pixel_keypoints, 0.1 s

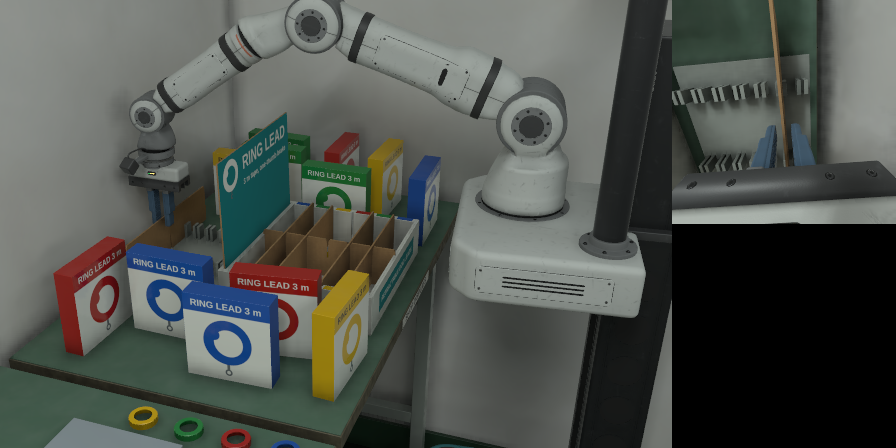R -348 -11 1642, 0 90 43, -94 -14 30, 18. Base. Camera 772, 1 -90 -43

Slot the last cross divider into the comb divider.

R322414502336498502319494502 B500500500
